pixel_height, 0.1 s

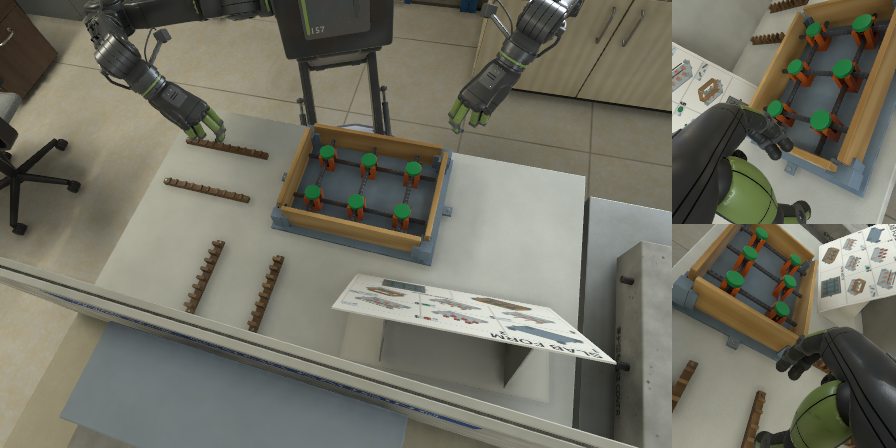R -367 722 607, 0 100 0, 91 0 -42, 60, tips 15 9 125, 24 84 126, 6 84 125, -10 40 66, -21 39 60. L 223 724 598, 1 100 -1, 82 0 57, 49, tips 15 -15 124, 24 -79 125, 6 -78 125, -10 -40 66, -22 -40 60. Base. Camera 916, -8 89 44, 100 9 0

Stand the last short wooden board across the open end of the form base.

R204131192500500501499t500501500i500500500m500500500r500500499l500500500 L469118192500500500501t500500500m500500500r500500500l500500500 B500500500
